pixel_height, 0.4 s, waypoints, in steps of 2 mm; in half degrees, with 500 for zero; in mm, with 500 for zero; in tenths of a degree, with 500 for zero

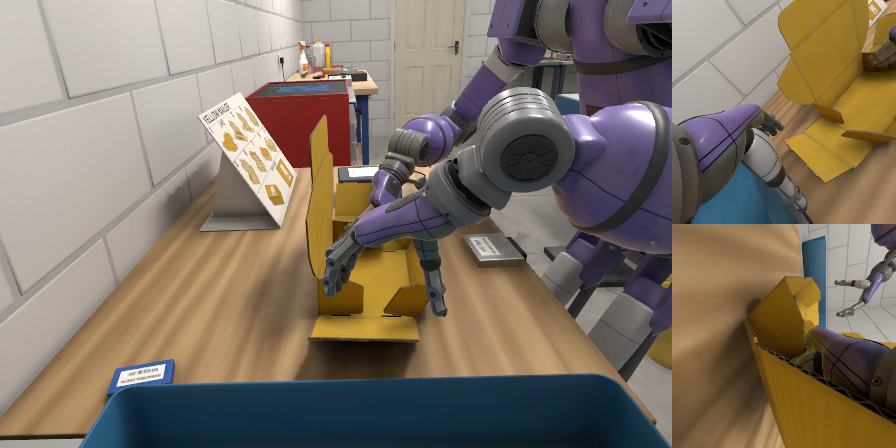R 26 374 804, -71 70 -5, 9 2 -100, 0, tips 14 40 123, 20 52 126, 2 50 124, -12 49 121. L 48 270 430, -8 100 5, 90 9 -43, 96, tips 15 12 123, 21 -106 124, 4 -106 125, -13 -107 122. Base. Camera 1210, -2 39 92, 100 4 0

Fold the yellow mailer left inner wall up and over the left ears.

R356239413501500498500t506541474i498472484m503489493r500497498 L405313460503474503500t500500500i500500500m500500500r500500500 B500500500
